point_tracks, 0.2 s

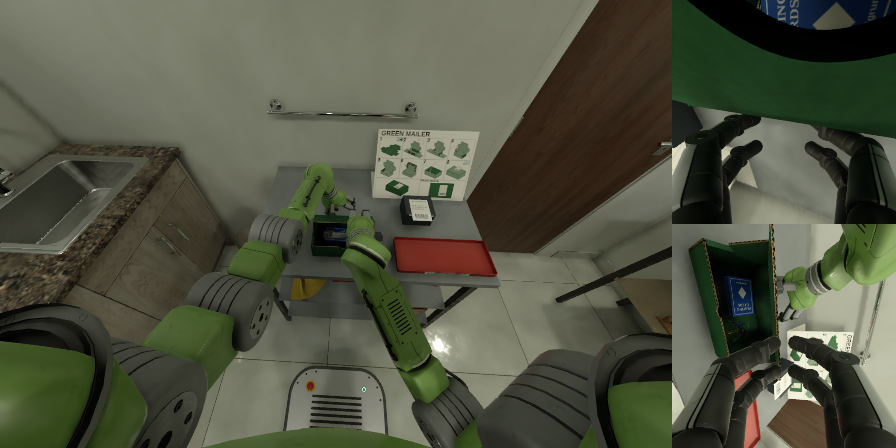R 63 -3 669, 3 -27 96, 3 -96 -27, 7, tips 18 -10 147, 18 13 146, -18 12 147, -18 -11 147. L 31 -52 932, 35 41 84, -94 11 33, 50, tips 19 33 147, 18 -33 147, -18 -33 147, -18 33 146. Base. Camera 1571, 0 -61 -79
0: (359.4, 235.0, 0.554)
1: (356.0, 226.4, 0.673)
2: (356.5, 217.6, 0.666)
3: (0.018, -0.010, 0.147)
4: (0.018, 0.013, 0.146)
5: (-0.018, 0.012, 0.147)
6: (-0.018, -0.011, 0.147)
10: (332.1, 195.9, 0.830)
11: (334.6, 211.6, 0.944)
12: (350.6, 209.5, 0.920)
13: (0.019, 0.033, 0.147)
14: (0.018, -0.033, 0.147)
15: (-0.018, -0.033, 0.147)
16: (-0.018, 0.033, 0.146)
base: (0.000, 0.000, 0.000)

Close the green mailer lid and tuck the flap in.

0: (359.0, 235.8, 0.558)
1: (356.0, 226.1, 0.676)
2: (356.4, 219.7, 0.671)
3: (0.018, -0.005, 0.147)
4: (0.018, 0.008, 0.146)
5: (-0.018, 0.007, 0.147)
6: (-0.018, -0.005, 0.147)
10: (332.2, 196.0, 0.830)
11: (334.6, 211.7, 0.944)
12: (350.6, 209.5, 0.920)
14: (0.018, -0.034, 0.147)
15: (-0.018, -0.033, 0.146)
